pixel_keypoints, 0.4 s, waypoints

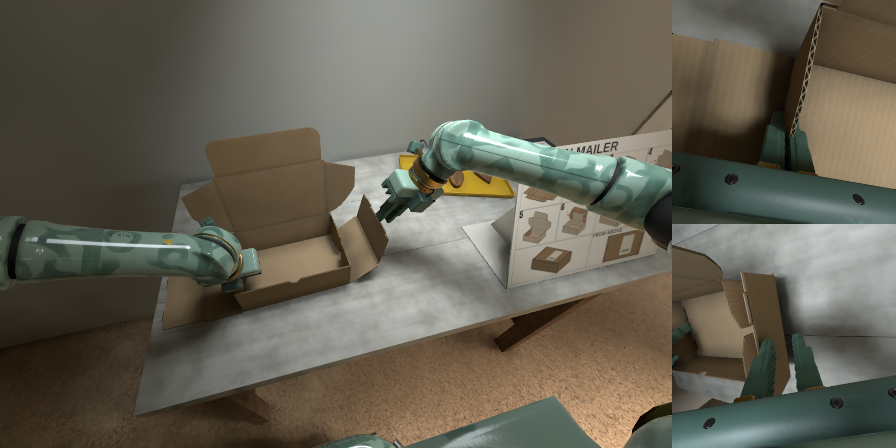R 109 -17 590, -44 54 71, 86 3 51, 19. L -219 116 612, -11 32 94, 96 -21 18, 2. Base. Head -14 49. Camera 553, 0 -66 -75

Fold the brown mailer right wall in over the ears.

R553439459498491433540493501 L392566515409577512402579514 B500500500
